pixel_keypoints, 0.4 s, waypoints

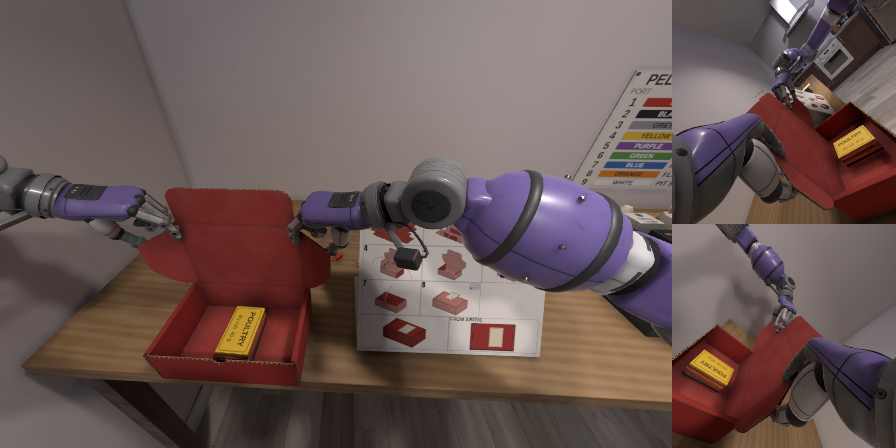R -42 37 428, -31 56 76, -90 -43 -4, 24, tips 13 20 124, 15 75 125, 7 43 75, -10 40 66. L -309 28 440, 35 59 73, -92 38 13, 24, tips 13 -20 124, 15 -74 125, 6 -43 74, -10 -41 66. Base. Head 6 34. Camera 470, 0 -83 -56

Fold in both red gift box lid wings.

R484472465480545476463524496t503500501i499498500m500500500r500500500 L254462463314538474339514498t503501501i499500500m500499500r500500500 B500500500
